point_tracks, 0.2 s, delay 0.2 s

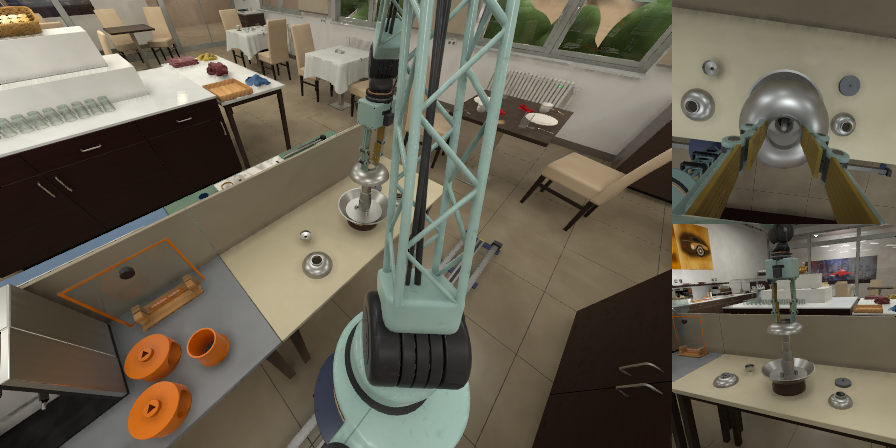R 140 -253 911, 0 66 75, 72 -52 46, 58. Camera 1634, 0 -66 -76
0: (373.3, 132.3, 0.821)
1: (363.1, 164.6, 0.893)
2: (375.7, 157.0, 0.929)

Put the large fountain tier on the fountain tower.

0: (370.8, 151.4, 0.879)
1: (362.4, 179.4, 0.955)
2: (372.2, 173.1, 0.984)
